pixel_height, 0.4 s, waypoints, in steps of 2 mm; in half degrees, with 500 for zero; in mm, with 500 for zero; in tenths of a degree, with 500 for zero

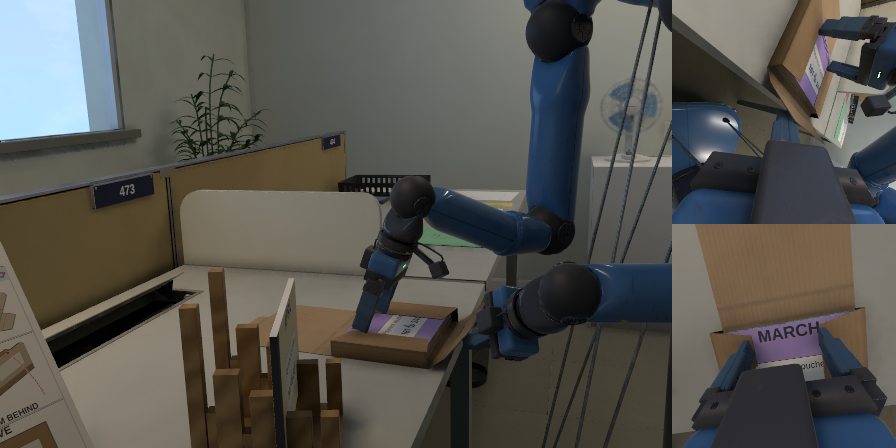R 48 383 1076, -32 94 13, 38 1 92, 94. L 199 384 931, -38 57 73, 2 -78 62, 0. Base. Camera 1176, -1 20 98, 100 4 0

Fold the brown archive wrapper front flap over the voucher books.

R372316393501500500501 L446323409501498498500 B500500500
